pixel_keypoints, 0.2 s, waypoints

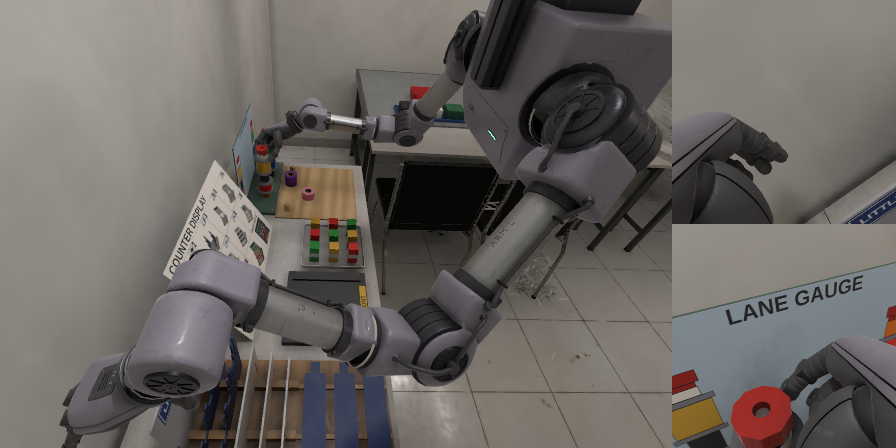R -249 -238 1165, -40 91 11, -80 -40 44, 34, tips 14 12 124, 23 78 126, 5 44 66, -11 40 59, -27 38 54. L -254 233 441, -7 72 69, 100 5 6, 96, tips 15 12 123, 26 -105 124, 5 -106 125, -16 -106 122, -40 -102 103. Base. Camera 1633, 7 -73 -68

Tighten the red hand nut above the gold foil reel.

R443349498431400502424394498t502511499i499488498m500500498r500501498l500501499 L270704500m500500500 B500500500
